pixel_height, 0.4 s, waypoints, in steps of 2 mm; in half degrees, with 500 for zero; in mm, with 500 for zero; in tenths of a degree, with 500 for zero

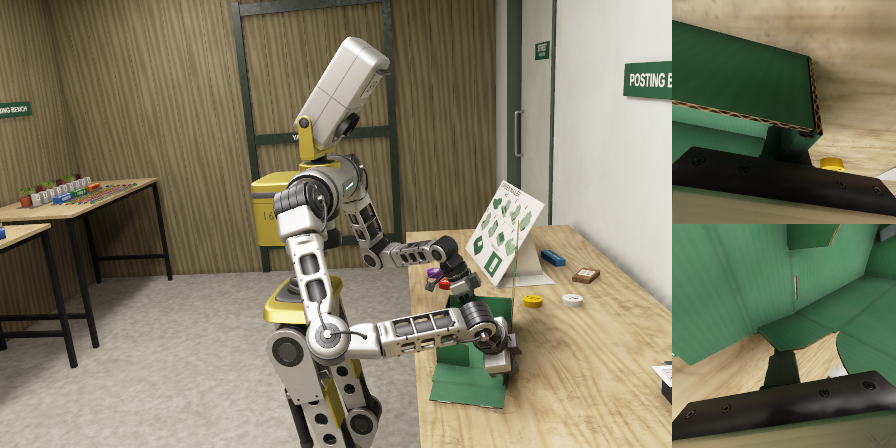R 335 626 1055, 47 76 44, 17 -57 80, 0. L 347 651 1381, 42 90 -14, 32 0 95, 9. Base. Camera 1476, -2 25 97, 100 8 0

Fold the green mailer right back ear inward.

R484353425486504498501 L479314412500499500491 B500500499
